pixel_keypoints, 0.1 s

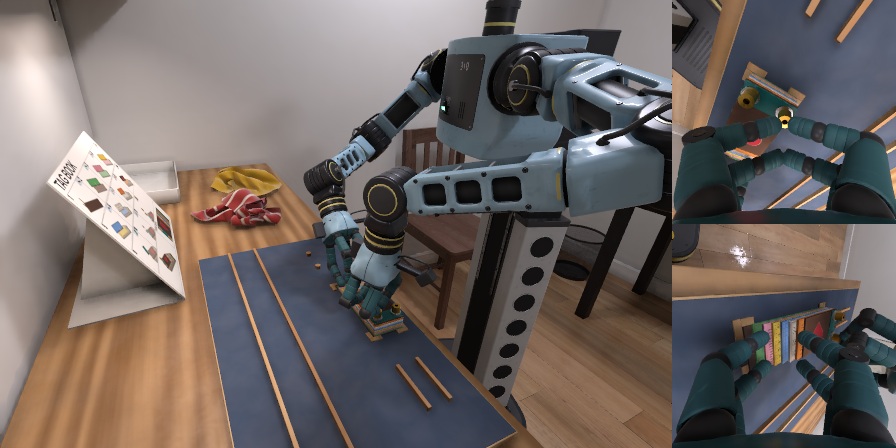R 34 105 702, 27 93 -26, 32 -34 -88, 28, tips 19 -23 131, 19 22 131, -19 22 131, -19 -23 132. L 55 147 601, -12 86 49, -57 34 -75, 4, tips 19 11 108, 19 -10 108, -19 -7 108, -19 6 108. Base. Camera 440, 2 -90 -43

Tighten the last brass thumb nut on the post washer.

R499497500512583503521575496t500497501i500500500m500500500r500497501 L544541504530625522540621502t500497499i500505497m500503498r500497497 B500500500
